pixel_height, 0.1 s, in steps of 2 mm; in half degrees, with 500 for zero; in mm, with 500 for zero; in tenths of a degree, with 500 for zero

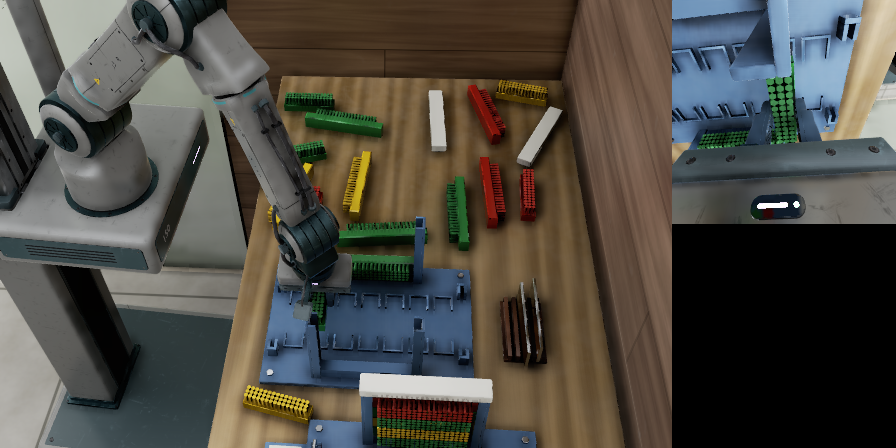R -71 1048 758, 1 98 20, -100 -1 8, 24. Base. Camera 1928, -3 75 66, 100 4 0

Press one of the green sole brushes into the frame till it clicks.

R320305428500500500476
